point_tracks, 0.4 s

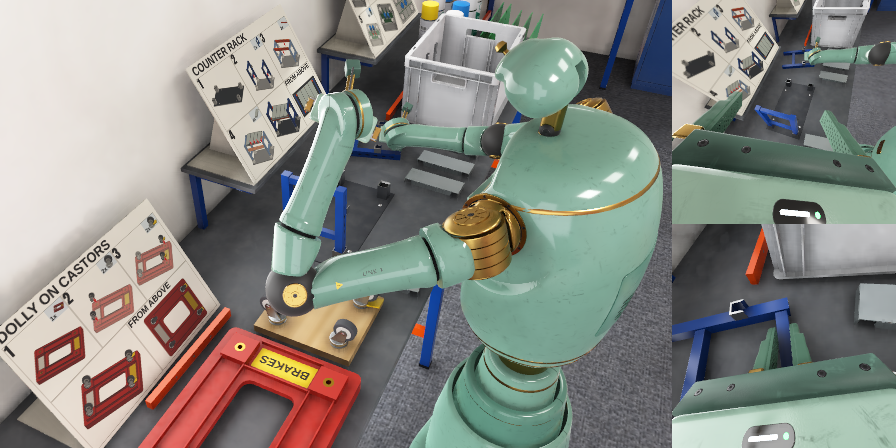R 198 -274 1961, 11 -9 99, 99 10 -10, 18. L 11 -198 1184, -2 -13 99, 92 39 7, 110. Base. Camera 1074, 1 -76 -64
0: (397.3, 134.3, 1.842)
1: (391.7, 135.9, 1.963)
2: (403.5, 137.0, 1.959)
10: (342.7, 117.2, 1.065)
11: (372.0, 133.2, 1.188)
12: (309.6, 105.8, 1.180)
base: (0.000, 0.000, 0.000)

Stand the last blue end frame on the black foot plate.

0: (406.7, 128.6, 1.813)
1: (403.3, 130.1, 1.933)
2: (409.8, 130.5, 1.931)
10: (342.6, 117.1, 1.065)
11: (372.0, 133.1, 1.189)
12: (309.6, 105.7, 1.180)
